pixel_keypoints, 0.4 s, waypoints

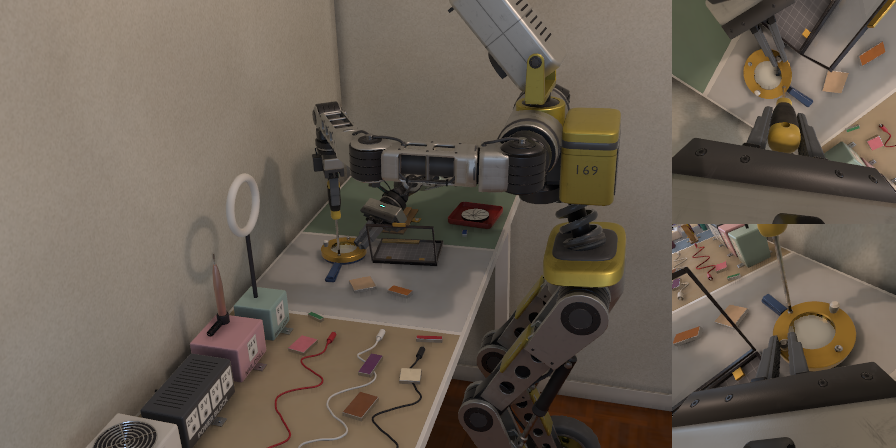R 67 47 2053, -59 74 -32, -70 -27 67, 13. L -4 -66 1960, 7 90 42, 12 41 -90, 32. Base. Camera 949, -8 -90 -42

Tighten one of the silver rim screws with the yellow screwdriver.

R551479501528533504522529500 L493392501494463510499459492 B500500500
